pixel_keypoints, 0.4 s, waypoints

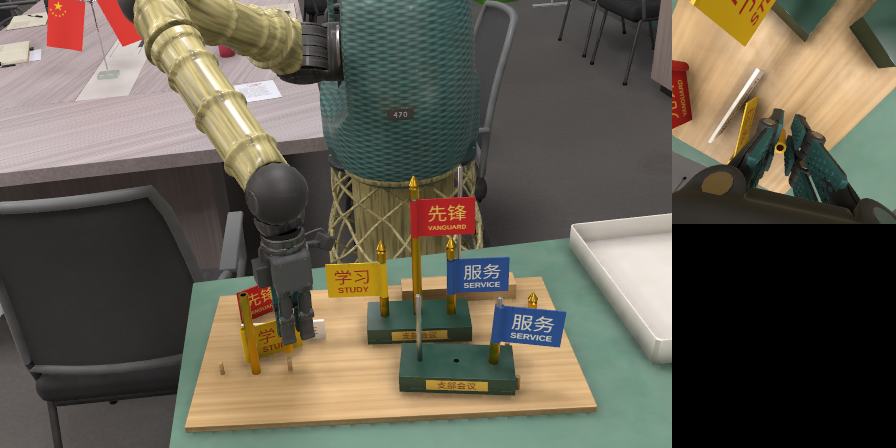R -63 160 1118, 8 87 48, 35 42 -84, 13. Base. Camera 765, -8 -87 -48

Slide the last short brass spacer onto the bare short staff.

R477494463482593460487603469 B500500500
